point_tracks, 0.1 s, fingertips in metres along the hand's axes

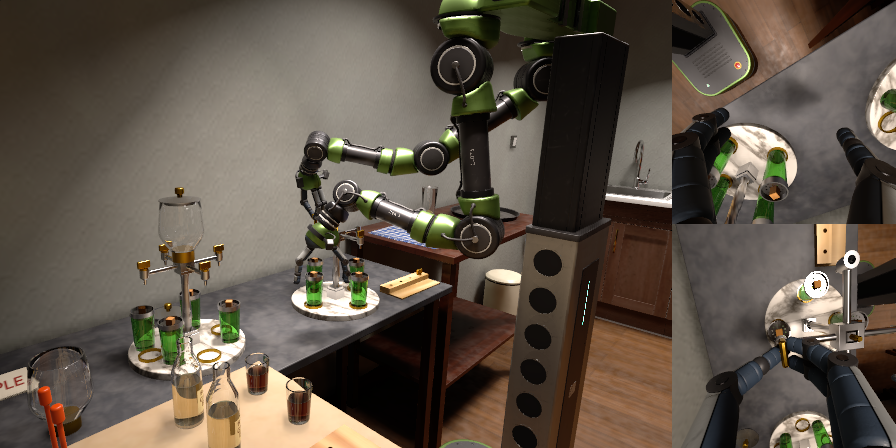R -70 -34 1515, 17 94 29, 71 9 -70, 3, tips 0 -10 145, 12 10 147, -12 10 147. L -39 146 1245, -2 97 23, -98 2 -19, 118, tips 0 68 145, 12 -67 146, -12 -67 146. Base. Camera 608, 2 -97 -23
0: (307.1, 177.7, 1.479)
1: (311.4, 212.6, 1.523)
2: (316.1, 213.1, 1.507)
3 thumb: (0.000, -0.010, 0.145)
4 index: (0.012, 0.010, 0.147)
5 middle: (-0.012, 0.010, 0.147)
10: (321.4, 233.9, 1.217)
11: (295.5, 277.8, 1.232)
12: (345.6, 275.5, 1.258)
13 thumb: (0.000, 0.068, 0.145)
14 index: (0.012, -0.067, 0.146)
15 middle: (-0.012, -0.067, 0.146)
base: (0.000, 0.000, 0.000)

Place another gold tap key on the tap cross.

0: (307.1, 179.8, 1.482)
1: (311.7, 214.6, 1.524)
2: (315.8, 215.1, 1.510)
3 thumb: (0.000, 0.000, 0.140)
4 index: (0.012, 0.002, 0.143)
5 middle: (-0.012, 0.002, 0.143)
10: (321.4, 234.0, 1.217)
11: (295.5, 277.9, 1.232)
12: (345.6, 275.5, 1.258)
13 thumb: (0.000, 0.069, 0.146)
